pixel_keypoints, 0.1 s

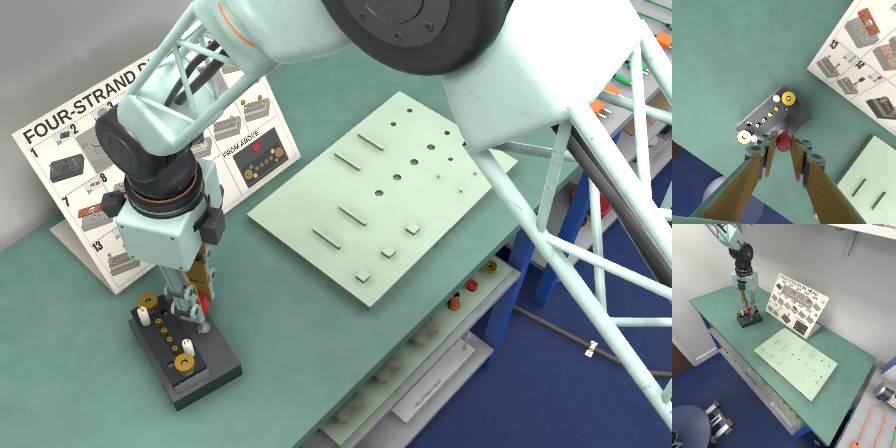R -199 106 1074, 0 61 79, 27 -76 59, 26. Camera 1041, 0 -61 -79

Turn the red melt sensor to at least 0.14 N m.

R346536500356618507363602492
